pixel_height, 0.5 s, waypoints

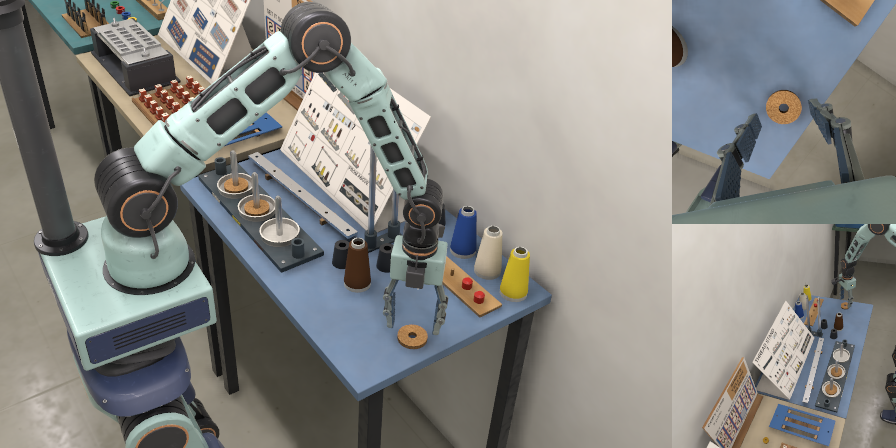R 150 1101 1108, 0 100 0, 98 0 -22, 76. Base. Camera 1151, 0 62 79, 100 0 0

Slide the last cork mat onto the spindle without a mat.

R412328026500500500500 B500500500
